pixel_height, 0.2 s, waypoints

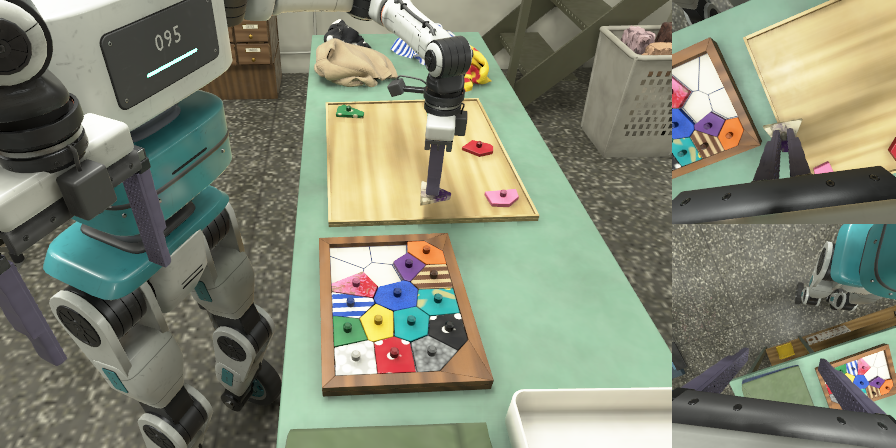R -229 377 347, 0 100 0, 46 0 89, 128. L 179 598 836, 0 100 0, 19 -1 98, 13. Base. Camera 687, -1 64 77, 100 2 0

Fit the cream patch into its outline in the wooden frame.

R108296310 L413196089499495501487 B500500500
